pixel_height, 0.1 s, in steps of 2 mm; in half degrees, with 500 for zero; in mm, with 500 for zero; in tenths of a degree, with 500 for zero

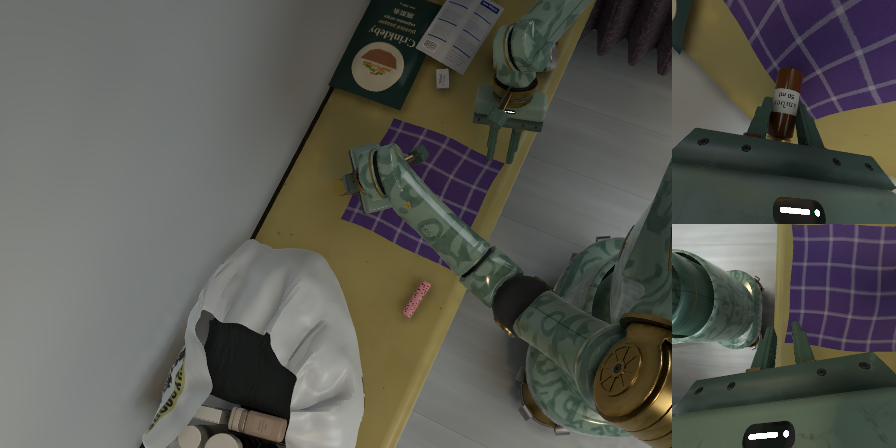R 112 1142 482, -13 88 -46, -98 -3 22, 22. L -136 1174 454, -27 92 28, 19 34 -92, 33. Base. Camera 1890, -15 94 30, 99 15 0

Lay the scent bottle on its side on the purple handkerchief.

R500153374 L376184357507483477490 B500500500
